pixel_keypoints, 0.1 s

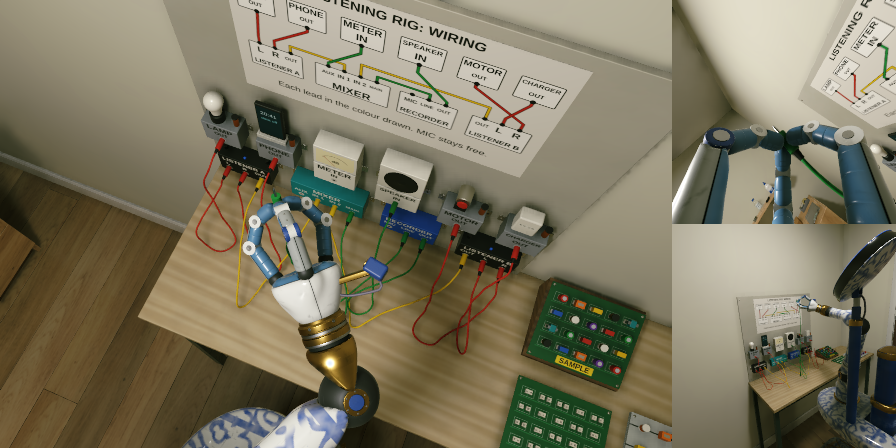R -71 -27 673, -35 -94 -2, -15 4 99, 7, tips 0 -9 130, 12 5 133, -11 5 133. Base. Camera 1282, 1 -38 -93

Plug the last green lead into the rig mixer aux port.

R475597480440454484439457475t500500501i489497492m510499493
